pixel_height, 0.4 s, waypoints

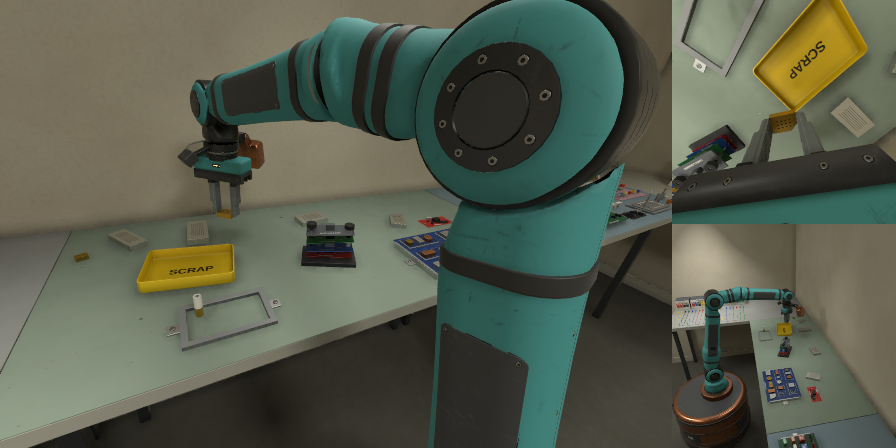R -227 291 633, -1 100 0, -97 -1 22, 34. Base. Camera 436, 4 44 90, 100 -8 0

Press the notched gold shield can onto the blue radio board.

R304204145501527499466 B500500500
